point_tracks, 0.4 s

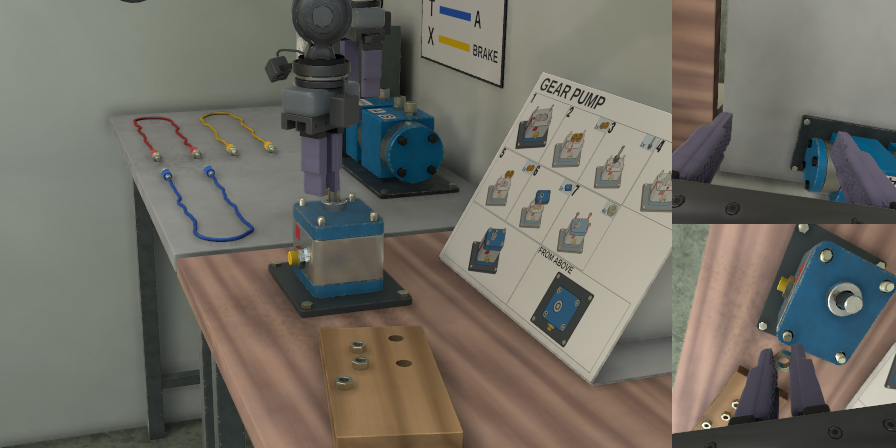R -18 -51 1261, 0 95 31, 62 -24 74, 16. L 39 -226 1634, 0 95 31, -29 -29 91, 94. Base. Camera 500, 0 -95 -31
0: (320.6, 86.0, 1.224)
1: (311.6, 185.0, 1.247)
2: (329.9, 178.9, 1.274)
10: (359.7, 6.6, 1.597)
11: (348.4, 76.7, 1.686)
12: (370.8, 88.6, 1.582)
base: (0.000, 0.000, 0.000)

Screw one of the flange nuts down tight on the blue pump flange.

0: (304.9, 69.5, 1.288)
1: (303.6, 163.3, 1.315)
2: (307.6, 159.5, 1.334)
10: (359.6, 6.6, 1.598)
11: (348.3, 76.7, 1.686)
12: (370.7, 88.5, 1.582)
